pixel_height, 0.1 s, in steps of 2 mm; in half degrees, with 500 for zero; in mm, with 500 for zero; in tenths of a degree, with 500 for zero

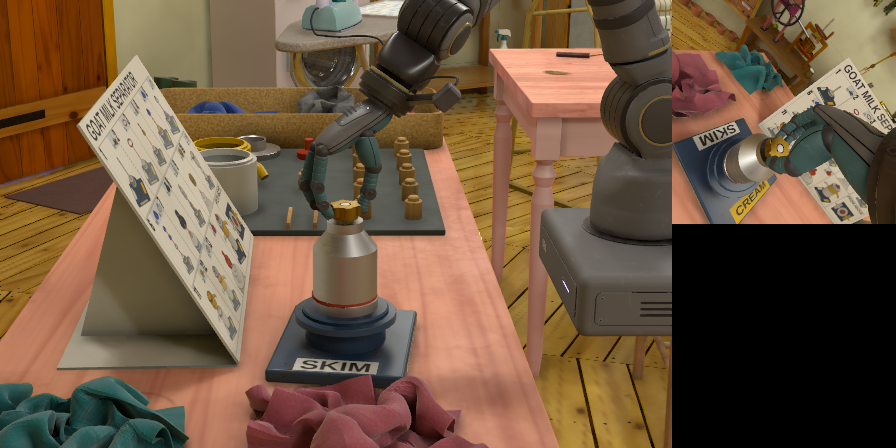R 8 352 1154, 3 100 0, -98 3 -21, 25, tips 12 21 104, 18 57 106, 3 58 105. Base. Camera 1343, 0 31 95, 100 0 0

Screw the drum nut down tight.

R342203496501577503485t503509498i499491498m500496499 B500500500
